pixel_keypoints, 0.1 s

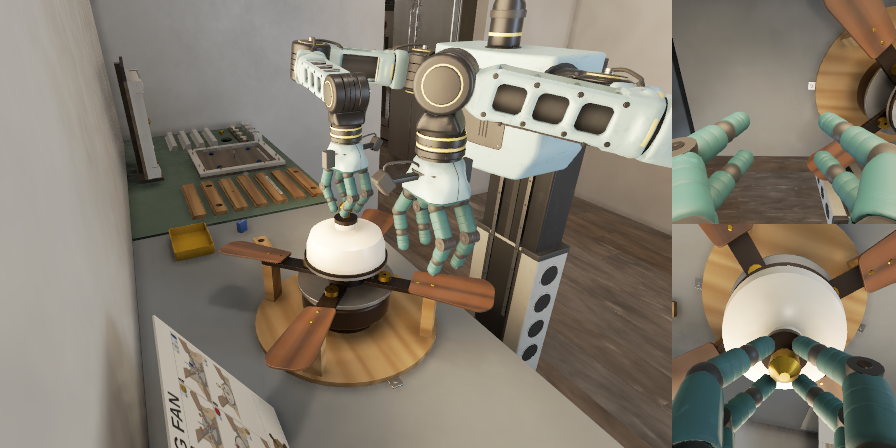R 20 -37 866, 1 89 46, 65 34 -68, 13, tips 19 -15 131, 19 14 131, -19 15 131, -19 -14 131. L 127 35 588, 1 89 46, -42 -41 81, 54, tips 19 35 131, 19 -35 131, -19 -35 131, -19 35 131. Base. Camera 631, -1 -89 -46

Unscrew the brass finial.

R509385500502467503515476497t500500500i500501500m500500500r500499500 L601412500576518503610557497t500500500i500500499m500500499r500500499 B500500500
